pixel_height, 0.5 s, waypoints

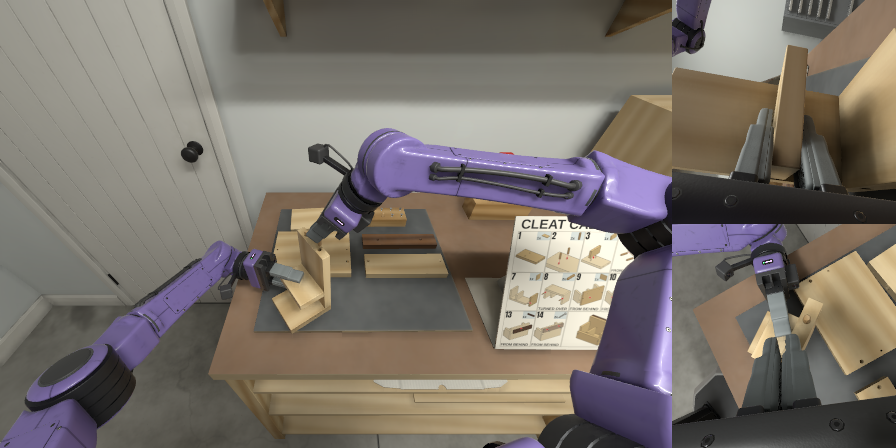R -36 355 358, -53 82 20, 34 0 94, 6. L -89 523 367, 95 0 -31, 0 100 0, 22. Base. Head -15 43. Camera 612, 0 68 73, 100 0 0

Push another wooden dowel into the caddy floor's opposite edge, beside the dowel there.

R316235251500499500494 L297279089500500500478 B500500500
